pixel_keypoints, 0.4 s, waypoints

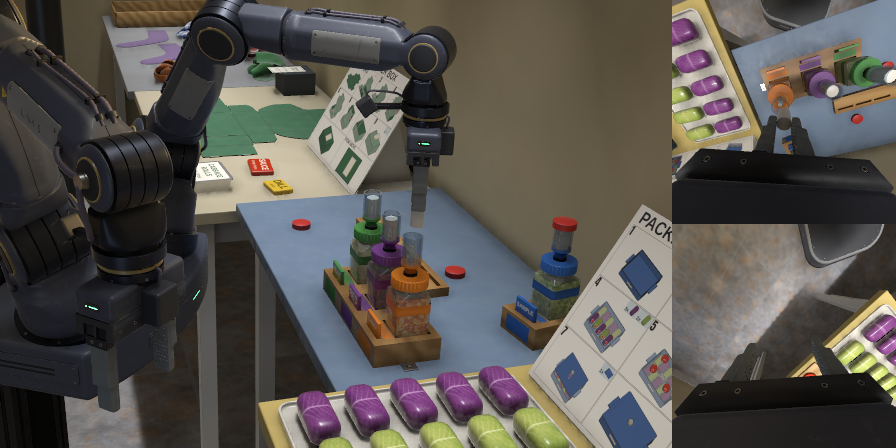R -203 157 916, -3 92 39, 47 -33 82, 76. L 125 -37 1357, -3 92 39, 8 -39 92, 20. Base. Camera 742, 3 -92 -39

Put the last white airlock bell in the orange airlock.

R297570500 L583356498578464496578477499 B500500500
